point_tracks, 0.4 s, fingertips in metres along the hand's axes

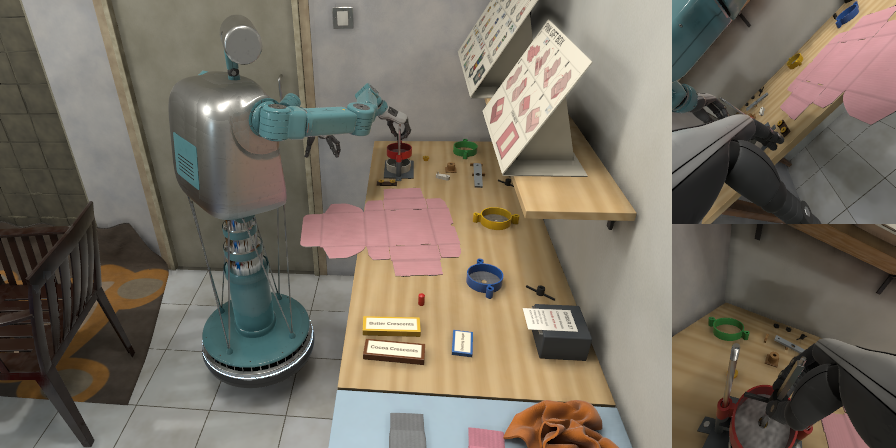R 254 -358 2120, 19 63 75, 93 13 -35, 14, tips 15 30 124, 21 59 125, 5 60 125. L -54 -267 2045, 8 85 53, -99 0 15, 96, tips 15 12 123, 21 -106 124, 4 -106 125. Base. Camera 988, -5 -85 -53
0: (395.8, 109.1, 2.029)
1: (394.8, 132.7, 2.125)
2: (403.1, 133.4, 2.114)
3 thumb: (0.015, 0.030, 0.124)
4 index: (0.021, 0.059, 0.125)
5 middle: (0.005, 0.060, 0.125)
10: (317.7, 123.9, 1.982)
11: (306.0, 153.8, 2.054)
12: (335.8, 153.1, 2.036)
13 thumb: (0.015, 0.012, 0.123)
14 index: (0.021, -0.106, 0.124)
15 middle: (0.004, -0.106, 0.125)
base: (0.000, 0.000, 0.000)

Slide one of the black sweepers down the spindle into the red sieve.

0: (395.7, 123.0, 2.058)
1: (396.3, 145.8, 2.151)
2: (401.2, 146.2, 2.145)
3 thumb: (0.017, 0.041, 0.121)
4 index: (0.021, 0.053, 0.123)
5 middle: (0.004, 0.057, 0.124)
10: (317.7, 123.9, 1.982)
11: (306.0, 153.8, 2.054)
12: (335.8, 153.1, 2.037)
